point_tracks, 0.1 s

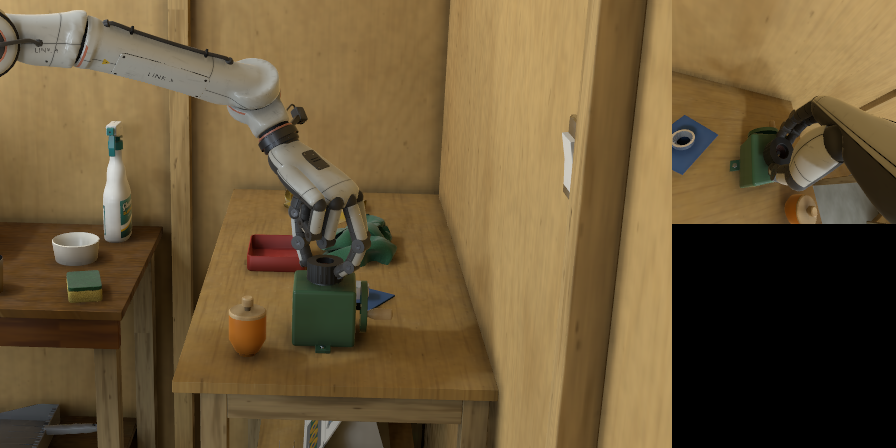R -16 57 1780, -4 95 30, 85 19 -49, 49, tips 22 30 176, 34 100 178, 9 101 177, -14 60 80, -31 59 72. Camera 726, 3 -95 -30
0: (327.7, 186.2, 1.744)
1: (306.7, 254.5, 1.797)
2: (343.4, 263.4, 1.763)
3: (0.022, 0.030, 0.176)
4: (0.034, 0.100, 0.178)
5: (0.009, 0.101, 0.177)
6: (-0.014, 0.060, 0.080)
7: (-0.031, 0.059, 0.072)

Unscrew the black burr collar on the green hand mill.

0: (326.5, 187.0, 1.743)
1: (307.8, 257.8, 1.786)
2: (341.0, 261.4, 1.774)
3: (0.022, 0.050, 0.172)
4: (0.033, 0.090, 0.176)
5: (0.009, 0.093, 0.174)
6: (-0.014, 0.061, 0.079)
7: (-0.030, 0.059, 0.072)
